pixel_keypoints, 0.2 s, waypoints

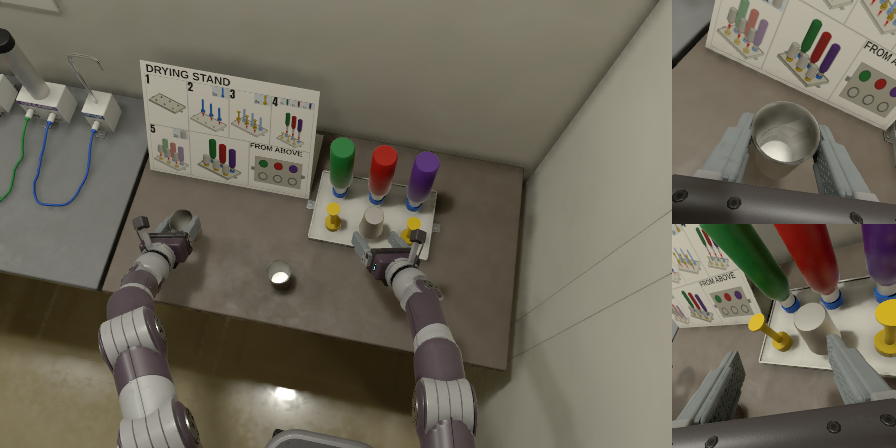R 86 34 1297, -34 -50 80, 92 -1 39, 80. L -353 -1 1361, 15 -54 83, 98 -3 -19, 57. Base. Camera 2193, 2 -37 -93

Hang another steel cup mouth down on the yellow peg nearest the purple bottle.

R556572483511521478548534489 L342546476377498476352509483 B500500500
